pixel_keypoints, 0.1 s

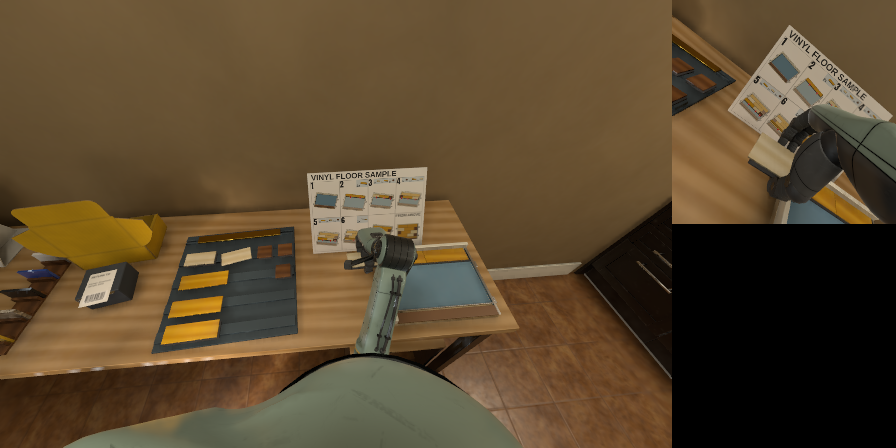R 91 109 792, -2 62 78, -10 -78 62, 52, tips 18 19 149, 31 90 150, 8 91 150, -13 52 67. Base. Head 23 49. Camera 1655, 0 -66 -75

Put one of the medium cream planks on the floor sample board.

R550517500546562506542538495t500510499i499496500m500495499r500500500 B500500500
